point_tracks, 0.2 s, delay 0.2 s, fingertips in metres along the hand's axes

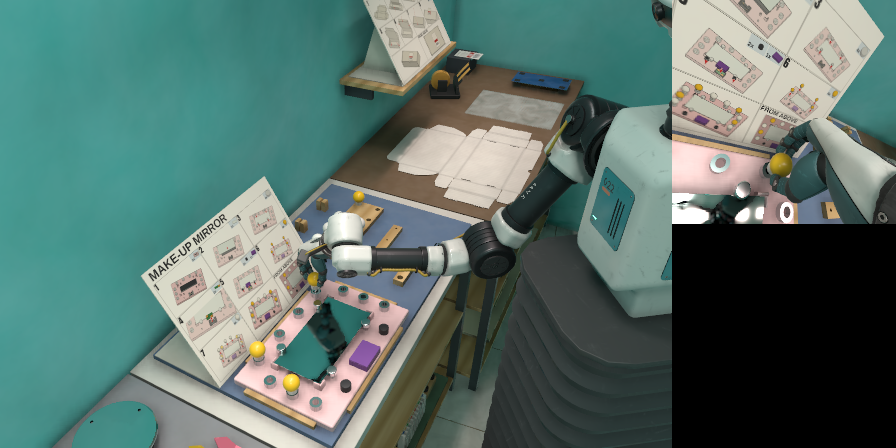R -53 132 1383, 3 80 60, -64 -44 63, 28, tips 15 25 124, 24 68 126, 6 69 125, -10 43 56, -22 42 51. Base. Camera 1024, -3 -80 -60
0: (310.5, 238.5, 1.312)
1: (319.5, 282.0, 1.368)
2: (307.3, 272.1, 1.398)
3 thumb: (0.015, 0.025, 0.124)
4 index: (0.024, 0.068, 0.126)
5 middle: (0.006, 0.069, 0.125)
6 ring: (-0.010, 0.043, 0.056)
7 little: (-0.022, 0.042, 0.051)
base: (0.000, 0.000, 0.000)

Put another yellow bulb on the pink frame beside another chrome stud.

0: (310.8, 241.9, 1.318)
1: (317.3, 283.1, 1.380)
2: (309.8, 277.0, 1.398)
3 thumb: (0.016, 0.039, 0.121)
4 index: (0.023, 0.061, 0.123)
5 middle: (0.006, 0.062, 0.123)
7 little: (-0.021, 0.042, 0.051)
